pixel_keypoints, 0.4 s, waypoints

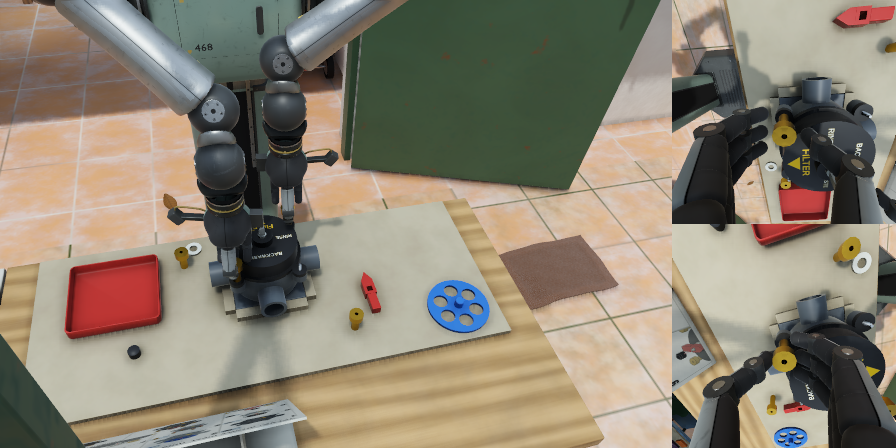R -183 69 984, -5 68 73, -6 -73 68, 22, tips 0 -20 145, 23 16 146, 0 20 147, -23 17 146. L -96 -34 1086, -4 68 73, 10 73 -68, 37, tips 0 28 145, 23 -26 146, 0 -26 146, -23 -26 146. Base. Camera 930, 4 -68 -73

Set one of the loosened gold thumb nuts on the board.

R391488499403561510391552490t500508498i500498499m500492498r500497500 L449404499438484503463462496t500501500i500500500m500500500r500500500 B500500500
